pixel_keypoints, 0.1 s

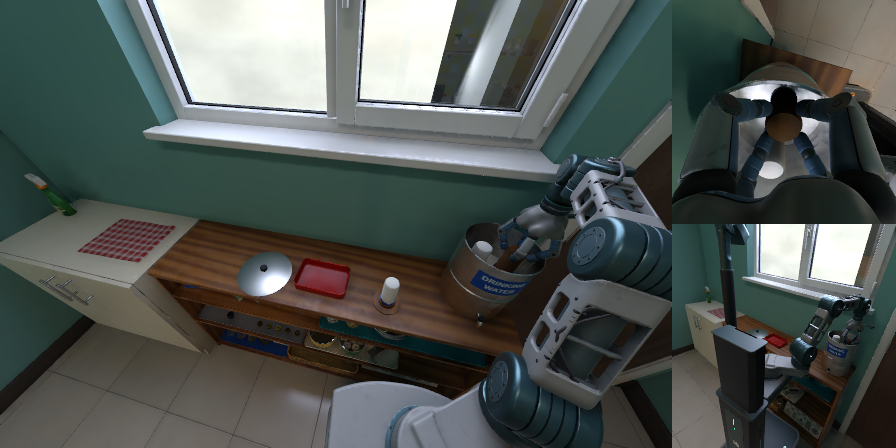R 544 80 669, 0 74 67, -69 49 -53, 47, tips 0 -33 157, 33 0 157, 0 33 157, -33 0 157. Base. Camera 768, 0 -74 -67

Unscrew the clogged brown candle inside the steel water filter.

R705493499684528503677549496t500499500i501500500m500501500r499500500 B500500500
